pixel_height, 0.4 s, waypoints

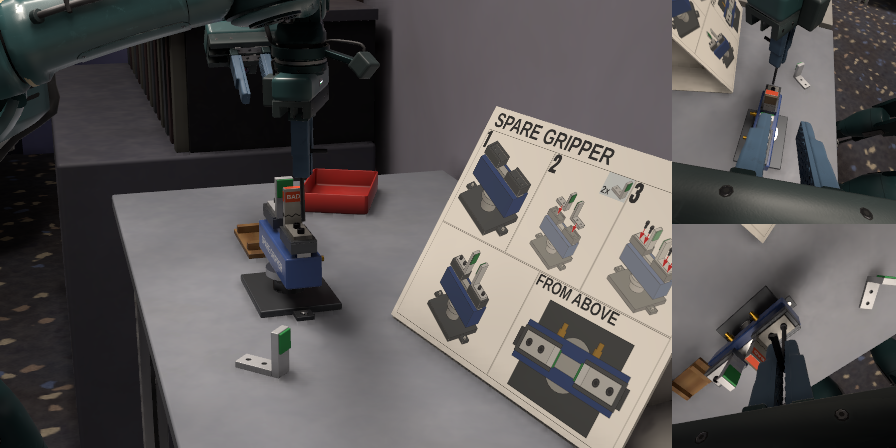R -41 340 1253, 1 100 0, -19 0 -98, 5. L -106 277 1406, 23 58 -78, -96 1 -27, 26. Base. Camera 541, 0 31 95, 100 0 0

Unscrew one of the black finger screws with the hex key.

R299165201502610500495 L257091264 B500500500
